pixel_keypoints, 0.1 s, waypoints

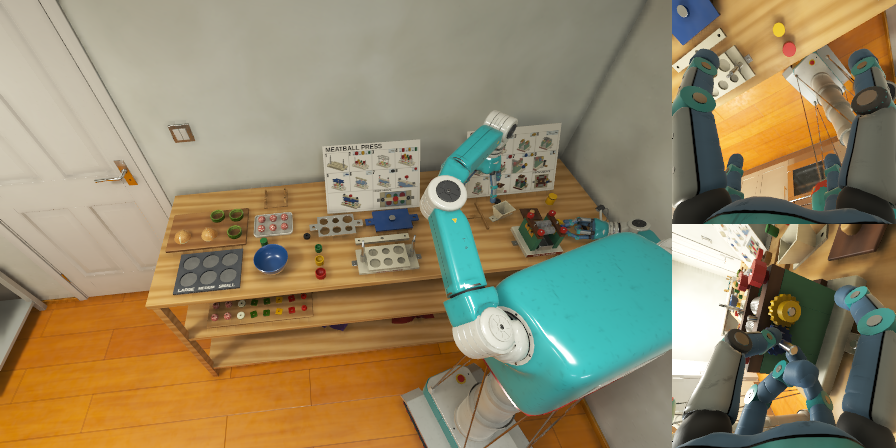R 911 16 1413, -89 -4 46, 16 90 39, 11, tips 0 -12 124, 61 0 123, 0 12 123, 17 0 79. L 448 -125 1130, 4 65 76, 94 -29 20, 126, tips 0 73 123, 73 0 123, 0 -73 123, -73 0 123. Base. Camera 1211, -4 -65 -76

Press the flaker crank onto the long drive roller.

R766507500729494496729515504t500483499i500500500m500511500r500500500 L651394499660430500620449499 B501500500
